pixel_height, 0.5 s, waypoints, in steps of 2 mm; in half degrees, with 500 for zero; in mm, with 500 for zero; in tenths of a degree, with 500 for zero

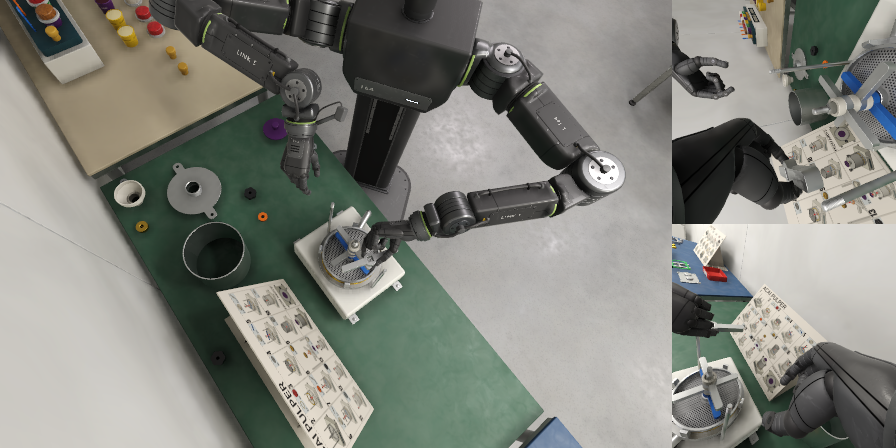R 3 748 385, 29 95 -12, -37 0 -93, 22, tips 13 15 104, 12 63 105, 5 37 62, -8 34 55, -18 32 50. L 139 808 234, -41 61 -68, 86 1 -51, 12, tips 12 -23 104, 12 -57 105, 5 -38 53, -8 -36 47, -18 -35 42. Base. Camera 1844, 7 93 36, 100 -7 0

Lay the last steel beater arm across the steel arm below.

R257176551500500501499t500501500i500499500m500500500r500500500l500500500 L356236502500472503488t501480493i503521493m500500500r500500500l501501501 B500500500
